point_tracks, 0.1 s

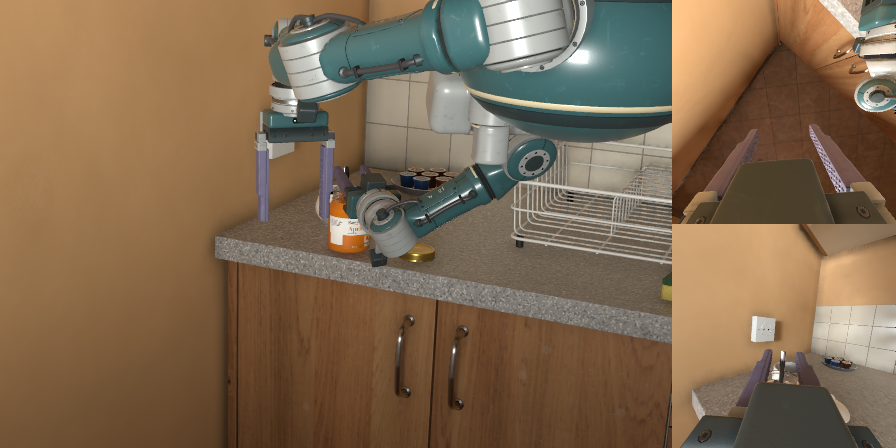R 26 -84 1726, -25 -42 87, 97 -5 26, 34. L -57 -19 1427, -2 96 28, 95 -6 30, 74. Camera 526, 3 -96 -28
0: (371.4, 201.5, 1.621)
1: (335.1, 172.5, 1.719)
2: (366.4, 171.5, 1.733)
10: (294.4, 122.3, 1.394)
11: (326.3, 207.4, 1.441)
12: (259.4, 211.4, 1.414)

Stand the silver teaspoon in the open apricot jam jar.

0: (372.1, 201.2, 1.618)
1: (335.7, 172.3, 1.716)
2: (367.1, 171.3, 1.730)
10: (294.3, 122.2, 1.394)
11: (326.2, 207.3, 1.442)
12: (259.4, 211.3, 1.414)
